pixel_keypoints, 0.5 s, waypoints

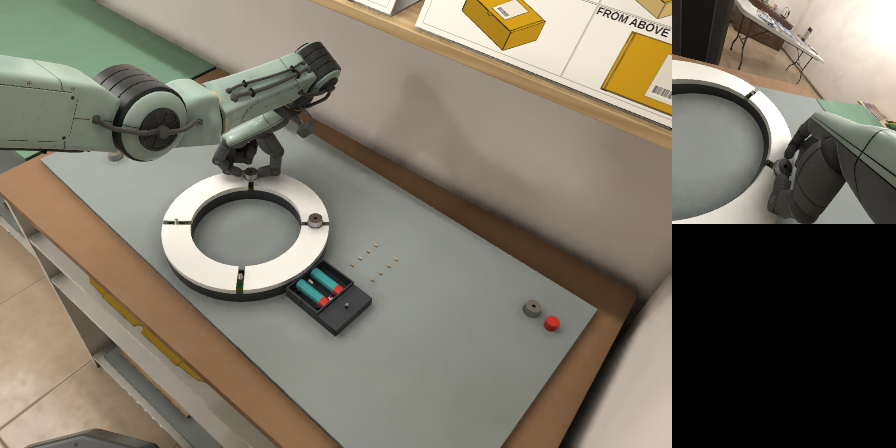R -170 -97 1055, -5 69 72, -100 -4 -3, 15, tips 22 32 129, 23 81 131, 8 52 89, -13 49 80. Base. Camera 1510, 5 -69 -72

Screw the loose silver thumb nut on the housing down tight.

R410352501422427500407425501t500502500i501493500m500500500r500500500 B500500500
